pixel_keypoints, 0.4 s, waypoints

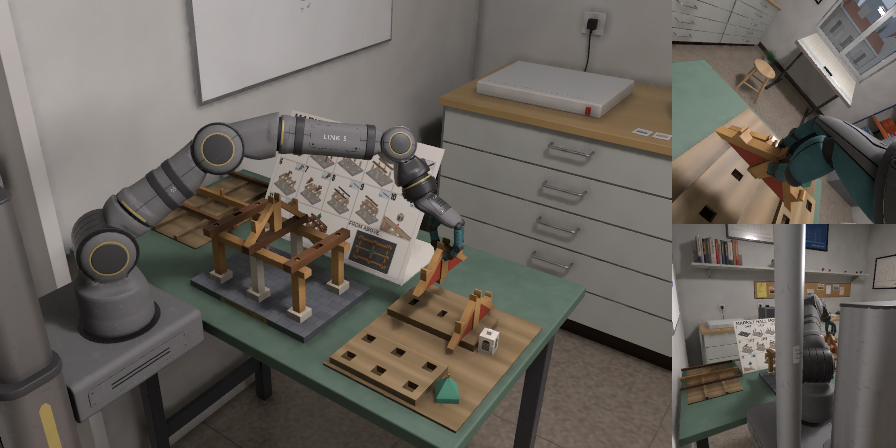R 200 50 1251, 0 87 49, 79 30 -54, 9, tips 13 27 104, 18 49 105, 3 49 106. Base. Camera 803, 0 -88 -48

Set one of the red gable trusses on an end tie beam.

R544360500537449498546454502t500511497i500493498m500496498 B500500500
